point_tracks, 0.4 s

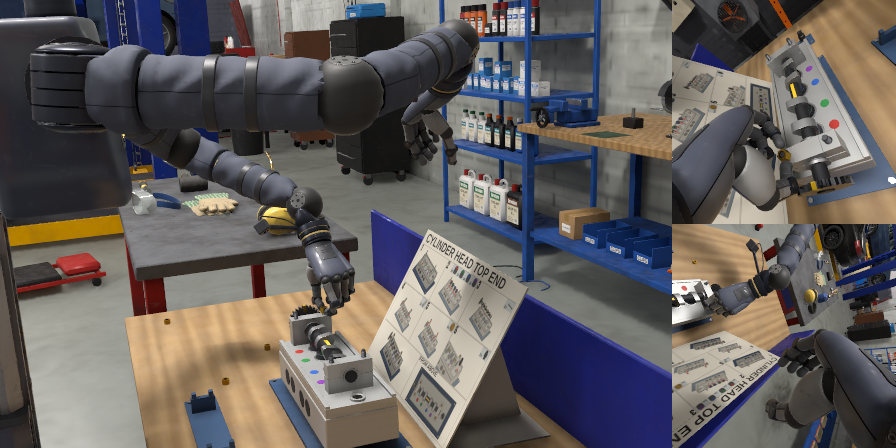R 172 -114 1359, 37 82 44, -66 -10 75, 44, tips 15 17 124, 21 76 126, 4 76 125, -12 77 122, -27 78 110. L -19 173 1533, 4 97 24, -46 -19 87, 8, tips 17 -31 106, 18 -64 108, 6 -43 74, -10 -40 66, -21 -39 59. Base. Camera 1452, -5 -97 -23
0: (413.1, 93.2, 1.307)
1: (450.3, 156.9, 1.335)
2: (422.0, 155.3, 1.383)
3: (0.015, 0.017, 0.124)
4: (0.021, 0.076, 0.126)
5: (0.004, 0.076, 0.125)
6: (-0.012, 0.077, 0.122)
7: (-0.027, 0.078, 0.110)
10: (322.1, 253.1, 1.504)
11: (321.8, 311.1, 1.545)
12: (328.3, 315.3, 1.521)
13: (0.017, -0.031, 0.106)
14: (0.018, -0.064, 0.108)
15: (0.006, -0.043, 0.074)
16: (-0.010, -0.040, 0.066)
17: (-0.021, -0.039, 0.059)
base: (0.000, 0.000, 0.000)

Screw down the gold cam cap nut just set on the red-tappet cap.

0: (413.4, 93.2, 1.307)
1: (450.6, 157.0, 1.335)
2: (422.3, 155.5, 1.383)
3: (0.015, 0.016, 0.124)
4: (0.021, 0.077, 0.126)
5: (0.004, 0.077, 0.125)
6: (-0.012, 0.076, 0.122)
7: (-0.027, 0.079, 0.110)
10: (321.4, 253.0, 1.504)
11: (318.2, 312.4, 1.537)
12: (331.1, 314.0, 1.526)
13: (0.017, -0.030, 0.106)
15: (0.006, -0.043, 0.075)
